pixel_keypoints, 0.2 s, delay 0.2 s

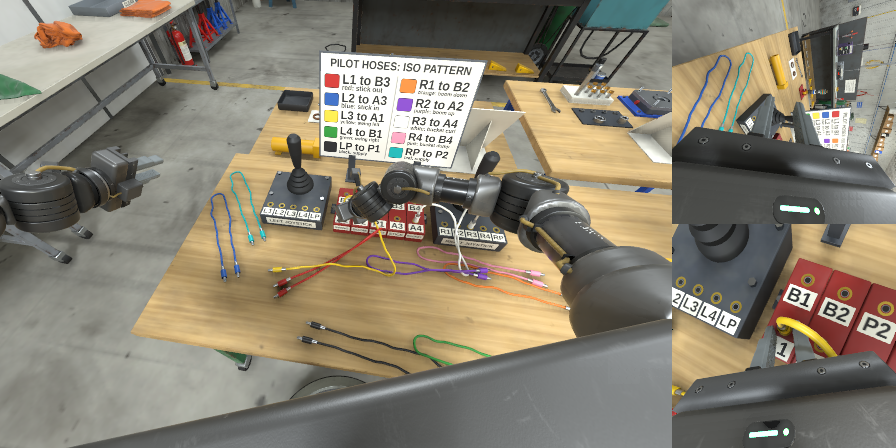R 28 -42 807, -27 4 96, 89 -37 27, 23. L -401 -125 578, 19 -44 88, 51 -72 -47, 27. Base. Head -10 53. Camera 692, 0 -60 -80

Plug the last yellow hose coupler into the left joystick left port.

R531459390506473403522463408 L265439500 B500500500
